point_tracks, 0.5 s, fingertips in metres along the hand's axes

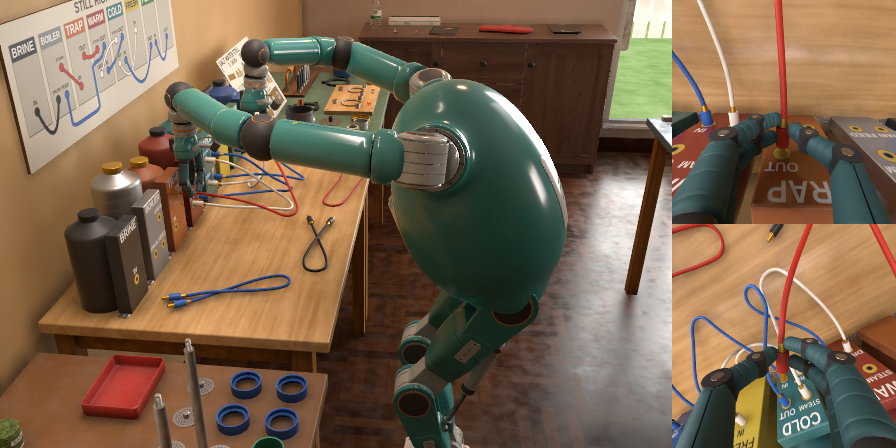R -216 -219 1821, -5 90 43, -54 33 -77, 7, tips 0 -15 145, 12 8 146, -12 11 147. L -354 -84 1681, 2 89 45, -15 45 -88, 7, tips 0 12 144, 12 -11 146, -12 -14 146. Base. Camera 821, -2 -89 -45
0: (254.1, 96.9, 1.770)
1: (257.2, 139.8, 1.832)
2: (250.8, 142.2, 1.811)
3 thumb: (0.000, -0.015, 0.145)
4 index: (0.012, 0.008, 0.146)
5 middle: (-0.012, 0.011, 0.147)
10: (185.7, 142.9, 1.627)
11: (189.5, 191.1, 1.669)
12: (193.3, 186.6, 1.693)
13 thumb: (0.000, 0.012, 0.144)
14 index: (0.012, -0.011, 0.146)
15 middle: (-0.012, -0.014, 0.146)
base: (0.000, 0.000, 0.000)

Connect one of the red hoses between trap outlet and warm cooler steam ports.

0: (254.2, 96.9, 1.770)
1: (256.5, 140.1, 1.829)
2: (251.7, 141.9, 1.813)
3 thumb: (0.000, 0.009, 0.132)
4 index: (0.012, -0.010, 0.137)
5 middle: (-0.012, -0.009, 0.137)
10: (184.9, 143.1, 1.627)
11: (187.8, 190.6, 1.673)
12: (190.5, 187.4, 1.691)
13 thumb: (0.000, -0.016, 0.127)
14 index: (0.012, 0.012, 0.134)
15 middle: (-0.012, 0.011, 0.134)
